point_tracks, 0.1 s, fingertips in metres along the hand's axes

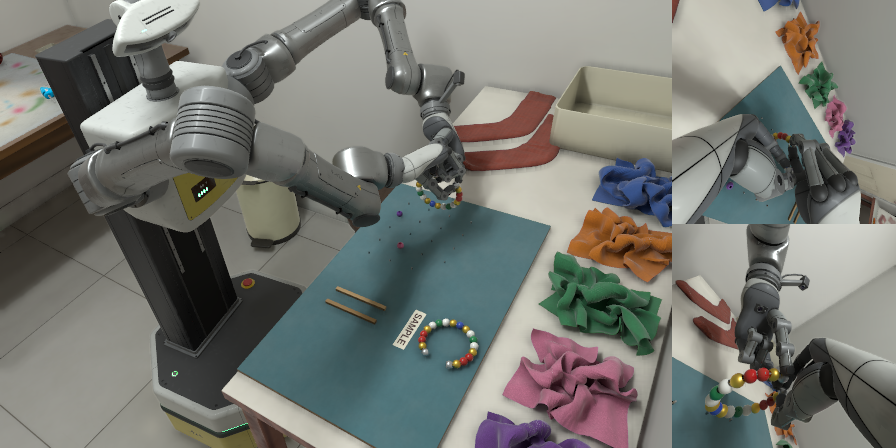R 245 -77 1075, 73 54 41, 60 -80 -2, 0, tips 18 39 122, 19 63 123, 7 47 71, -11 44 63. L 205 -105 1086, -44 67 -60, -63 -70 -33, 1, tips 17 -38 134, 17 -63 135, 7 -49 68, -11 -47 60. Camera 786, -11 -75 -65
0: (416.4, 149.3, 1.025)
1: (452.9, 188.9, 1.075)
2: (458.9, 181.0, 1.075)
3 thumb: (0.018, 0.039, 0.122)
4 index: (0.019, 0.063, 0.123)
5 middle: (0.007, 0.047, 0.071)
6 ring: (-0.011, 0.044, 0.063)
10: (453.2, 137.8, 1.157)
11: (432.3, 167.8, 1.082)
12: (438.3, 175.5, 1.089)
13 thumb: (0.017, -0.038, 0.134)
14 index: (0.017, -0.063, 0.135)
15 middle: (0.007, -0.049, 0.068)
16 ring: (-0.011, -0.047, 0.060)

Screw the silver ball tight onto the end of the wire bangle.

0: (416.5, 149.2, 1.025)
1: (452.6, 188.9, 1.076)
2: (459.2, 181.1, 1.074)
3 thumb: (0.018, 0.045, 0.119)
4 index: (0.020, 0.057, 0.121)
5 middle: (0.007, 0.047, 0.069)
6 ring: (-0.011, 0.045, 0.061)
10: (453.2, 137.9, 1.157)
11: (432.5, 168.1, 1.082)
12: (438.1, 175.3, 1.089)
13 thumb: (0.024, -0.054, 0.129)
14 index: (0.020, -0.046, 0.128)
